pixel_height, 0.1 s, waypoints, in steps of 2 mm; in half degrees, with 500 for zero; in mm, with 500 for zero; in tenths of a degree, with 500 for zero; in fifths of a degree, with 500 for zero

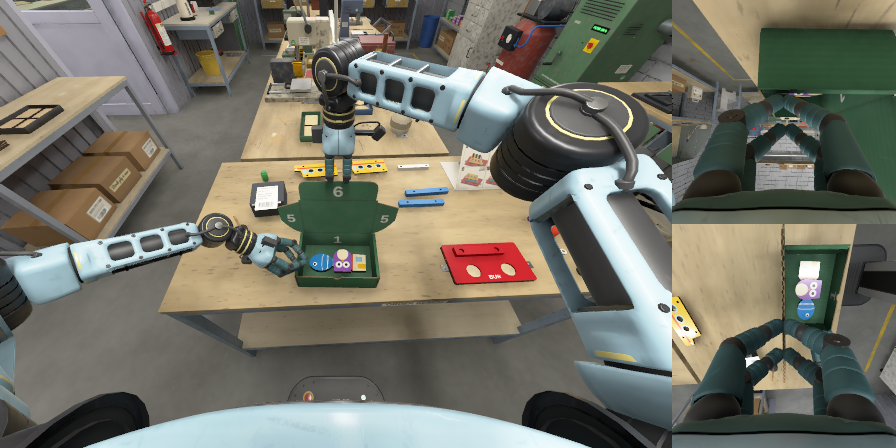R 6 348 416, 0 100 0, -1 0 -100, 0, tips 19 -7 130, 19 6 130, -19 5 130, -19 -8 130. L -101 542 293, 77 64 -1, 1 0 100, 0, tips 19 6 131, 19 -7 131, -19 -5 131, -19 8 131. Base. Head 0 52. Camera 1495, 0 79 62, 100 0 0

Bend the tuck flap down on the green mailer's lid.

R337185571501500500500t500501499i500497499m500496499r500503499 L298264471500501501500t500492496i500512493m500511494r500488494 B500501500 E500500
